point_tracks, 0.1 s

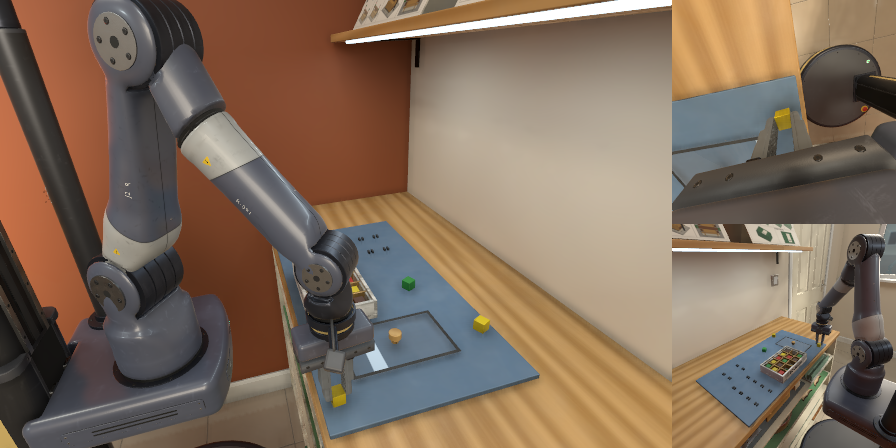R 1 253 574, 6 91 41, -93 20 -30, 21. Base. Camera 509, -5 -91 -42
0: (331.0, 325.2, 0.524)
1: (348.1, 382.4, 0.580)
2: (323.2, 391.1, 0.567)
base: (0.000, 0.000, 0.000)

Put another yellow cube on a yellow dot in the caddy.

0: (330.9, 323.2, 0.524)
1: (347.5, 380.9, 0.579)
2: (323.8, 389.1, 0.568)
base: (0.000, 0.000, -0.001)
